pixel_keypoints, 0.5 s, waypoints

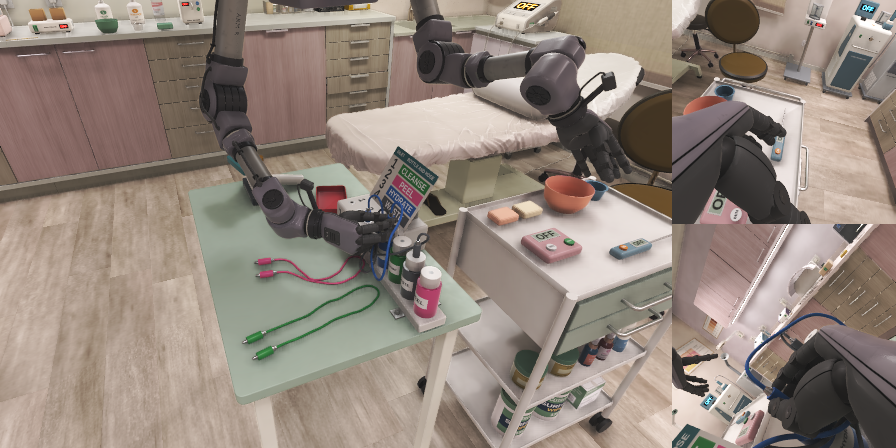R 108 -6 865, 94 -18 27, 33 50 -80, 7, tips 17 36 123, 21 59 126, 5 58 126, -12 43 56, -28 40 51. L 528 -96 778, 36 93 -10, -68 18 -71, 96, tips 15 12 123, 26 -105 124, 5 -106 125, -16 -106 122, -40 -102 103. Base. Camera 623, 0 -82 -57

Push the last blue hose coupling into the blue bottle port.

R496509505547490502551497510t503534483i498478490m500482490r500500500l500499500 L748337503768426504780418504 B500500500
